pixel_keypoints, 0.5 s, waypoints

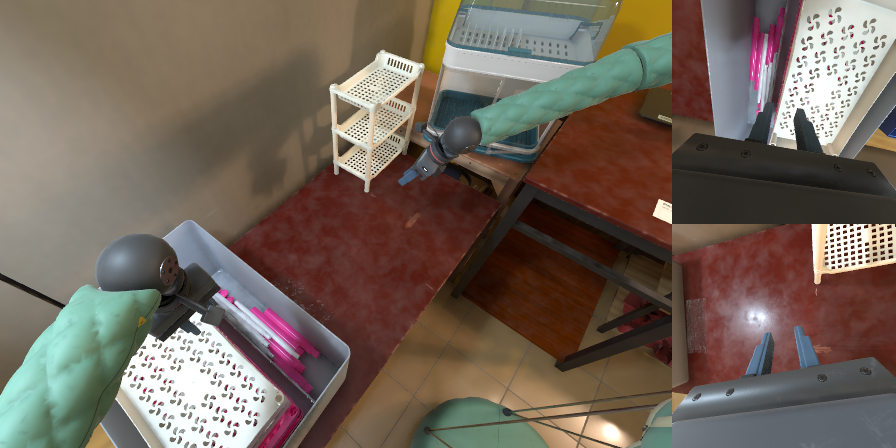R 206 -137 915, -48 37 80, 51 -62 59, 30. L -241 174 563, 3 57 82, -63 65 -42, 30. Base. Camera 904, -3 -58 -82

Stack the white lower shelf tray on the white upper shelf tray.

R598396500565436500572423500 L324589435347647445370614448 B500500500
